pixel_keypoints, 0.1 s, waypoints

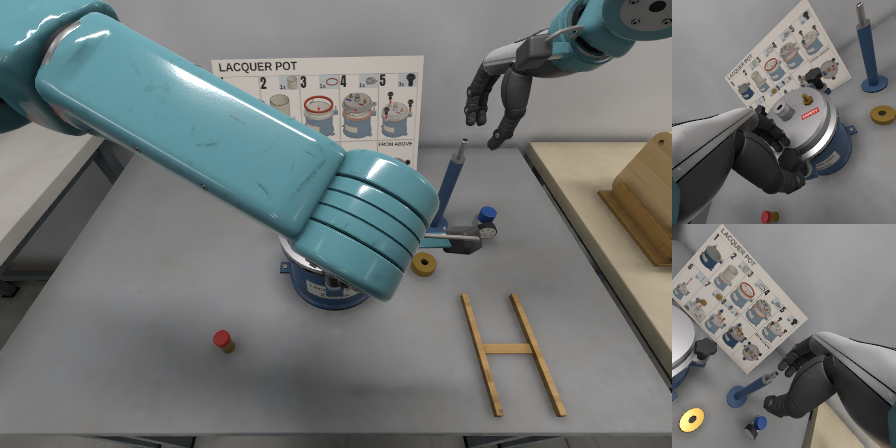R 210 -136 431, 0 64 77, -16 -76 63, 42, tips 15 18 124, 21 75 125, 4 75 126. L -1 46 396, 2 64 77, 33 72 -61, 45, tips 15 -17 125, 21 -77 126, 4 -77 125. Base. Head 0 50. Camera 1278, 0 -64 -77

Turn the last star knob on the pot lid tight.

R687214499658377496636337503t500500500i500500500m500500500 L497454497519565528478539471t500500500i500500500m500500500 B500500500 E501498
